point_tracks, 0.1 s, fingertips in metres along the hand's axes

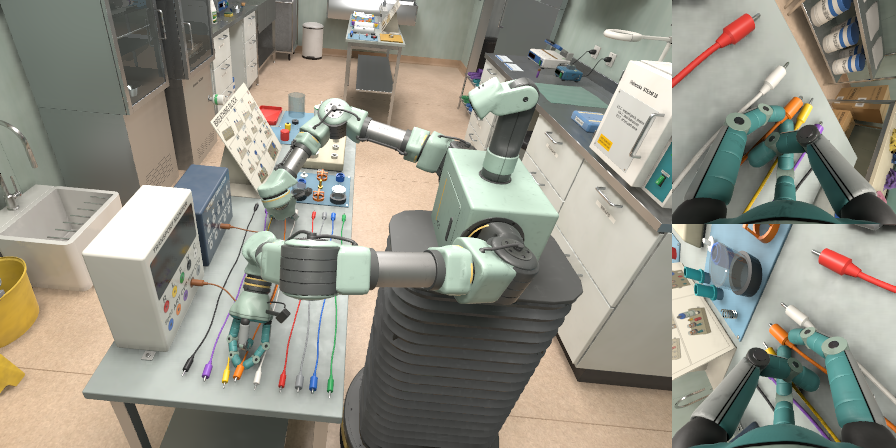R -165 -41 1325, 0 18 98, -11 98 -18, 22, tips 0 28 103, 13 7 147, -12 7 147. L -199 293 860, -17 97 -14, -7 -15 -99, 15, tips 0 -29 103, 9 -2 145, -9 -2 145. Base. Camera 1614, 7 -81 -58
0: (279.6, 202.1, 1.207)
1: (285.5, 204.2, 1.329)
2: (283.8, 216.8, 1.321)
3 thumb: (0.000, 0.028, 0.103)
4 index: (0.013, 0.007, 0.147)
5 middle: (-0.012, 0.007, 0.147)
10: (252.5, 304.3, 0.877)
11: (238.5, 362.6, 0.843)
12: (243.5, 359.6, 0.878)
13 thumb: (0.000, -0.029, 0.103)
14 index: (0.009, -0.002, 0.145)
15 middle: (-0.009, -0.002, 0.145)
base: (0.000, 0.000, 0.000)

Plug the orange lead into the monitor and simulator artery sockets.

0: (279.6, 203.0, 1.210)
1: (285.2, 207.5, 1.330)
2: (284.2, 215.3, 1.325)
3 thumb: (0.000, 0.029, 0.102)
4 index: (-0.005, -0.004, 0.136)
5 middle: (0.006, -0.004, 0.136)
10: (252.2, 304.3, 0.877)
11: (238.5, 362.4, 0.844)
12: (243.1, 359.6, 0.877)
14 index: (-0.007, -0.001, 0.137)
15 middle: (0.007, -0.001, 0.137)
